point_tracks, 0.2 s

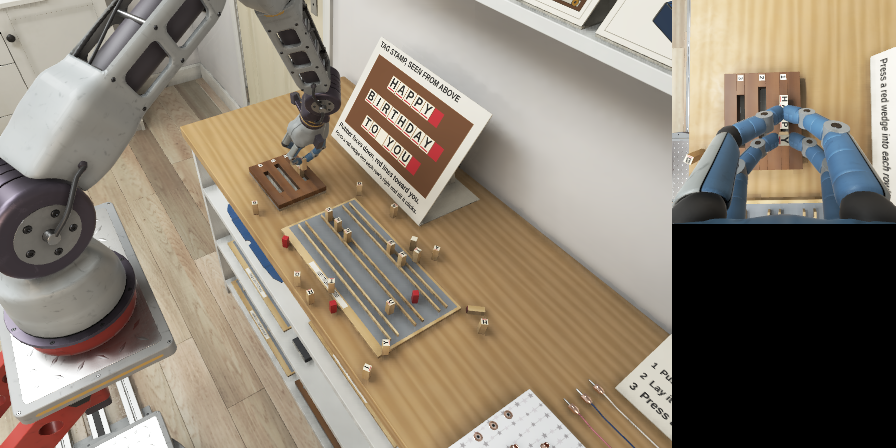R -89 -178 1214, -24 37 90, 85 -37 38, 0, tips 18 -5 145, 18 5 145, -18 11 146, -18 -12 146. Base. Camera 834, 1 -70 -72
0: (308.9, 125.2, 1.106)
1: (295.9, 152.9, 1.210)
2: (303.0, 150.4, 1.218)
3: (0.018, -0.005, 0.145)
4: (0.018, 0.005, 0.145)
5: (-0.018, 0.011, 0.146)
6: (-0.018, -0.012, 0.146)
base: (0.000, 0.000, 0.000)

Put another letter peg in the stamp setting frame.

0: (308.7, 131.0, 1.117)
1: (296.0, 157.8, 1.221)
2: (303.0, 155.2, 1.229)
3: (0.018, 0.005, 0.140)
4: (0.018, -0.011, 0.137)
5: (-0.018, -0.010, 0.137)
6: (-0.018, 0.008, 0.137)
